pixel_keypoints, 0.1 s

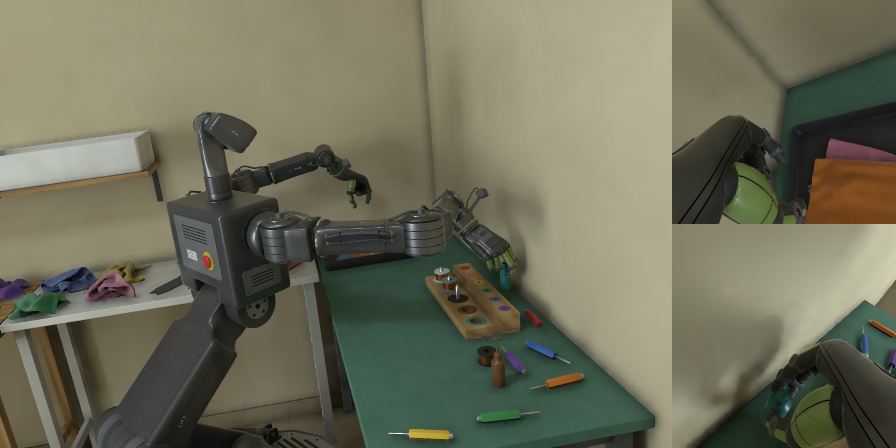R 438 118 1465, 42 81 42, 51 17 -85, 20, tips 15 29 124, 24 64 125, 6 64 125, -9 41 57, -22 41 52. L 89 -77 2018, 17 94 28, -83 29 -48, 25, tips 15 -19 124, 15 -75 125, 6 -43 74, -10 -40 66, -21 -39 60. Base. Camera 663, -12 -95 -29

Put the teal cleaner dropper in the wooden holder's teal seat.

R650496490660550486668554494t501509498i499496499m500496498r499501498l500500499 L518418500520468501528465499t500500499i500499500m500500500r500500500l500500500 B500500500
